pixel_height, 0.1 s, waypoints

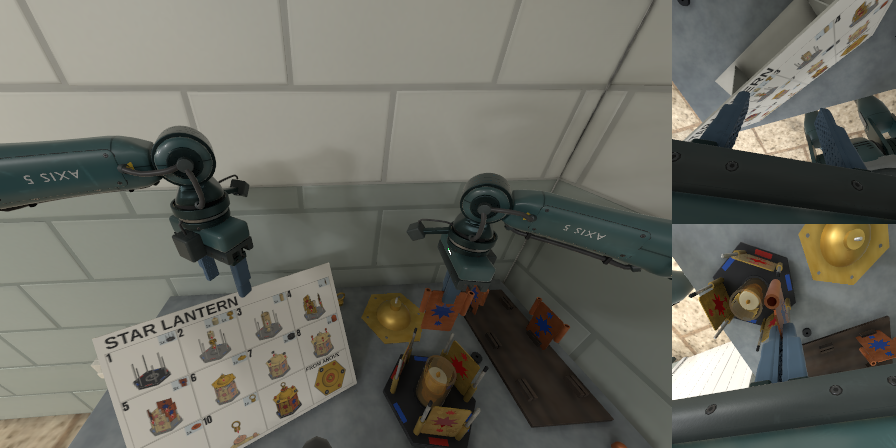R 218 356 310, -1 100 0, 10 0 100, 1. L -183 287 283, -1 100 0, 89 1 -46, 68. Base. Camera 621, 0 53 85, 100 0 0

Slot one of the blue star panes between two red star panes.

R443306231500501499499 L226279334 B500500500
